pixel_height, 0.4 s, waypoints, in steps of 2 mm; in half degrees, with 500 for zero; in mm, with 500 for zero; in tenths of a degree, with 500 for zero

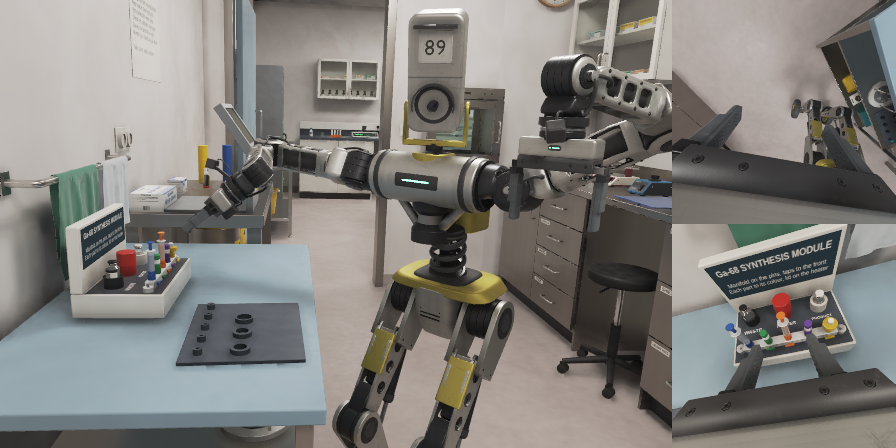R -347 279 1246, -78 62 -6, -8 0 100, 60. L 338 149 789, 0 100 0, -74 0 68, 110. Base. Camera 1268, 1 21 98, 100 -3 0

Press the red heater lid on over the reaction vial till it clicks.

R203230486499501513500 L551216559 B500500500
